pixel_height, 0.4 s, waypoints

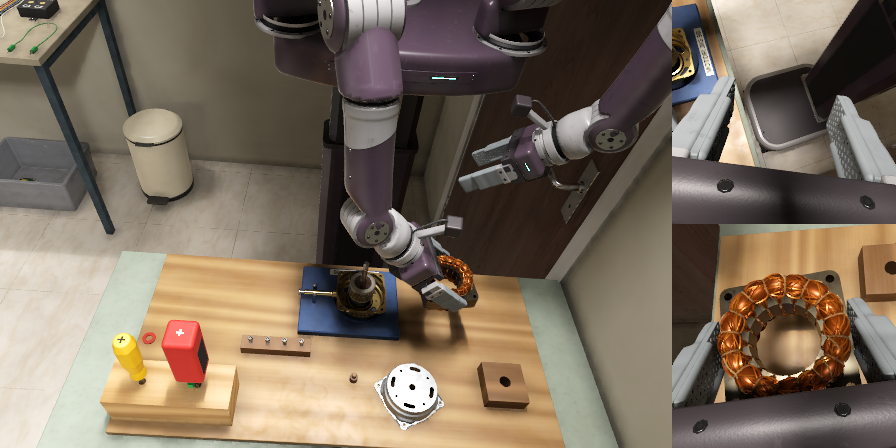R 238 645 477, 71 70 7, 11 -1 -99, 91. L 285 532 636, -62 71 33, 46 0 89, 72. Base. Camera 800, 5 73 68, 100 -7 0

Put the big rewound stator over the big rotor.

R382228241500514499490 L474169268500500500500 B500500500
